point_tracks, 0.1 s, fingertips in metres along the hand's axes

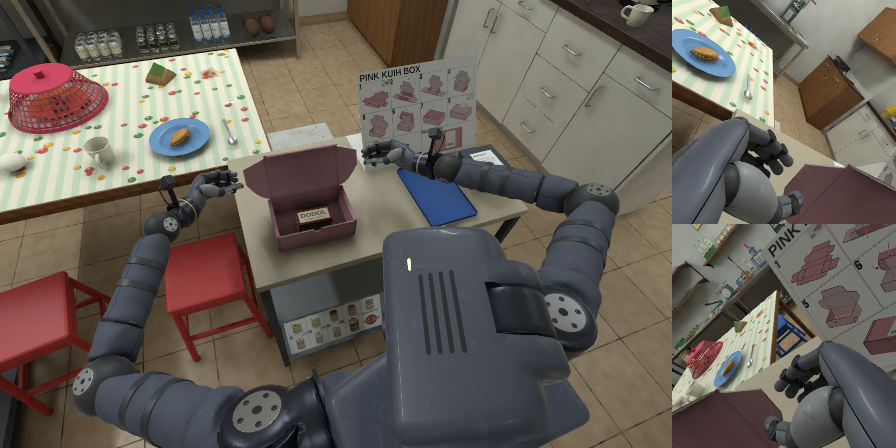R 88 -189 970, -97 19 12, -5 -72 70, 28, tips 15 25 124, 21 67 126, 4 68 125, -13 68 122, -27 70 109. L -262 -110 898, 85 -22 49, 51 61 -61, 27, tips 15 -26 124, 21 -68 125, 4 -67 126, -13 -68 122, -28 -70 110. Base. Camera 1596, 3 -60 -80
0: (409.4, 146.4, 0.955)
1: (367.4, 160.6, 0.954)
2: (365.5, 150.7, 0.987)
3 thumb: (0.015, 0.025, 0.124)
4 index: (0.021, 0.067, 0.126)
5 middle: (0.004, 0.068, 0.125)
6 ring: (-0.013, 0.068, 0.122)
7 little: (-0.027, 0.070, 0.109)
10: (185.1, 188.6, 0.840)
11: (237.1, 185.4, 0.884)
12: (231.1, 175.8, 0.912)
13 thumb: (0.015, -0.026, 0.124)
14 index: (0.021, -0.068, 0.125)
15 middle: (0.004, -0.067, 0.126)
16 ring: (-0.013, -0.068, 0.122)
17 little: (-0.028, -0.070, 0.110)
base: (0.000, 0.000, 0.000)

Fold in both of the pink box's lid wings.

0: (403.8, 145.3, 0.957)
1: (362.0, 159.3, 0.957)
2: (360.5, 151.6, 0.987)
3 thumb: (0.015, 0.027, 0.124)
4 index: (0.021, 0.061, 0.126)
5 middle: (0.004, 0.063, 0.125)
6 ring: (-0.013, 0.062, 0.122)
7 little: (-0.027, 0.065, 0.109)
10: (190.2, 185.4, 0.847)
11: (241.1, 182.2, 0.893)
12: (236.1, 174.9, 0.919)
13 thumb: (0.015, -0.031, 0.124)
14 index: (0.021, -0.065, 0.125)
15 middle: (0.004, -0.062, 0.126)
16 ring: (-0.013, -0.063, 0.122)
17 little: (-0.028, -0.065, 0.110)
